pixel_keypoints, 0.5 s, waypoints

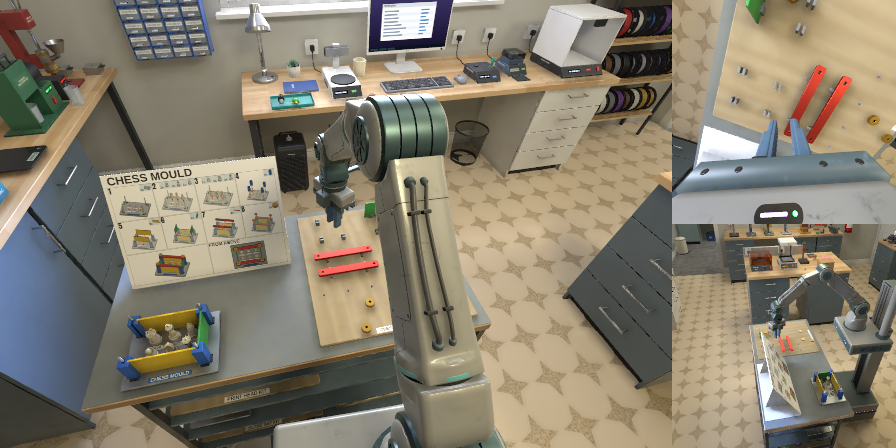R -6 -10 895, 0 71 71, 65 54 -54, 18. Base. Camera 746, 0 -71 -71

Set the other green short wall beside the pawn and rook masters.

R545401617540445609543456606
